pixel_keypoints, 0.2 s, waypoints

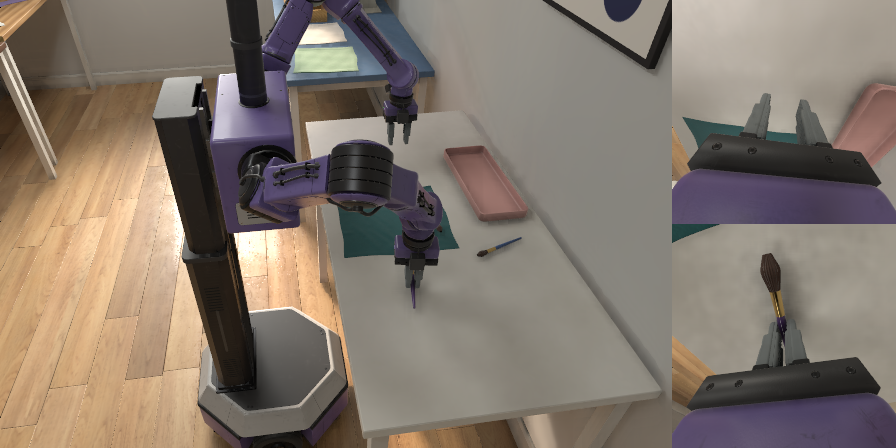R 181 133 1181, 2 77 64, 100 2 -5, 11. L 192 -262 1551, 1 77 64, 99 -8 8, 38. Base. Camera 893, -1 -77 -64

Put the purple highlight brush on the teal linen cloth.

R581505476572564477581564478 L563319500570372500552374500 B500500500
